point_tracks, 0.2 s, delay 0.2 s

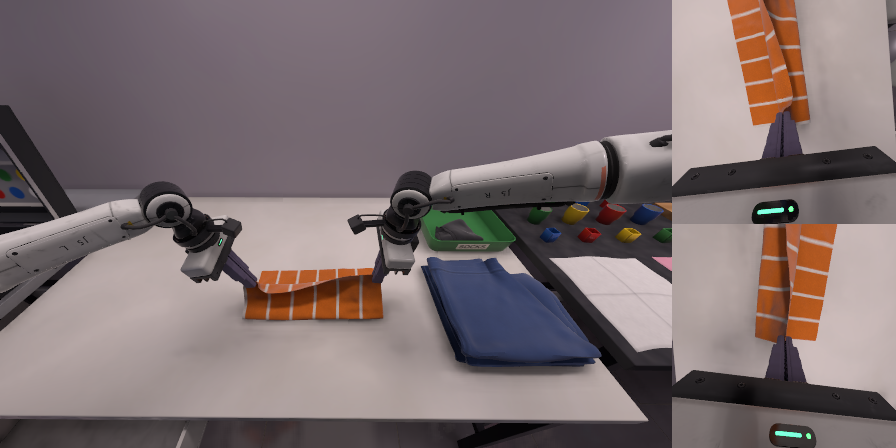R 102 128 549, -8 68 73, 0 -73 68, 2. L -209 139 544, 25 66 71, -1 74 -68, 1. Base. Head 0 40. Camera 1376, 0 -77 -64
0: (389.4, 245.8, 0.462)
1: (377.1, 279.4, 0.542)
2: (376.0, 271.4, 0.557)
10: (218.4, 252.1, 0.458)
11: (247.6, 284.1, 0.537)
12: (250.0, 276.1, 0.551)
base: (0.000, 0.000, 0.000)
head: (0.000, 0.699)

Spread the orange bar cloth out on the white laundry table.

0: (384.9, 241.2, 0.502)
1: (374.1, 272.8, 0.583)
2: (373.3, 266.2, 0.597)
10: (227.3, 247.8, 0.495)
11: (253.5, 278.1, 0.574)
12: (255.4, 271.3, 0.588)
